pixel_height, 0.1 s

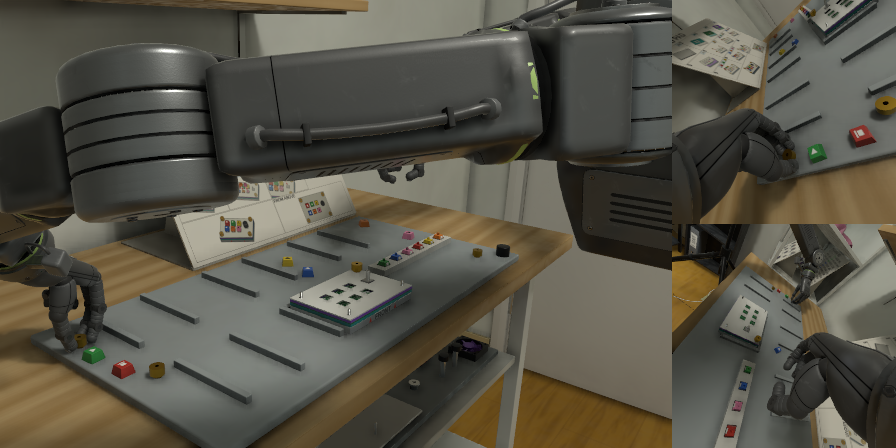R 104 222 928, 0 100 0, -85 0 -53, 11, tips 15 23 90, 14 56 91, 6 36 62, -8 34 55, -18 33 50. L -279 336 628, 0 100 0, -30 0 -95, 12, tips 13 -26 105, 20 -51 106, 5 -52 105, -9 -34 55, -18 -33 50. Base. Camera 361, 1 30 95, 100 -3 0

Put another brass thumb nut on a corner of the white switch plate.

R399182139500500500500t500500500i500501500m500500500l500500500 L078335025500500500488t500499500i500505500m500504500r500500499l500500500 B500500500
